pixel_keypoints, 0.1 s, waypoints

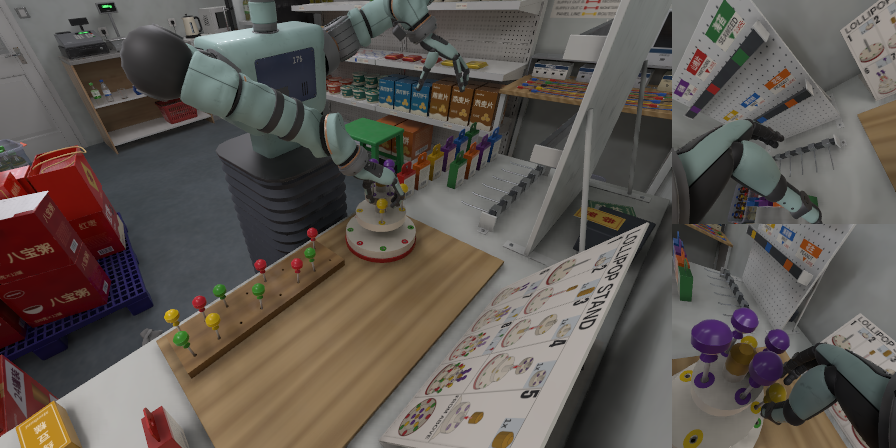R 105 -55 722, 14 65 75, 96 9 -26, 36, tips 12 15 105, 18 63 106, 3 64 106. L 249 -327 763, 7 79 61, -96 -12 26, 81, tips 13 10 103, 18 -89 104, 3 -90 105. Base. Camera 577, -7 -79 -61

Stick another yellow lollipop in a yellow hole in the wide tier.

R541395487530458490558462488t500499500i500502500m500501500 L610208499 B500500500
